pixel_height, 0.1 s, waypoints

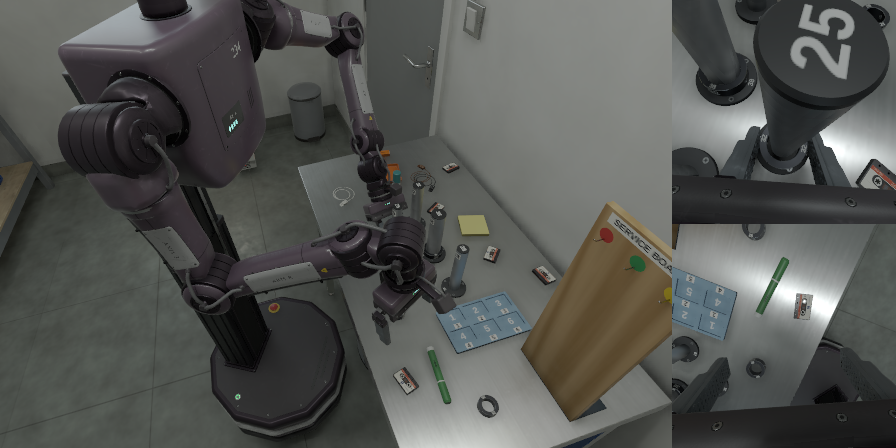R 86 647 379, 9 100 -1, -74 7 -67, 110. L 108 817 726, 27 79 -55, -90 0 -44, 46. Base. Camera 843, -5 71 70, 100 7 0

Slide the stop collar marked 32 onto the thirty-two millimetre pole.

R406315196 L396224083500500500490 B500500500
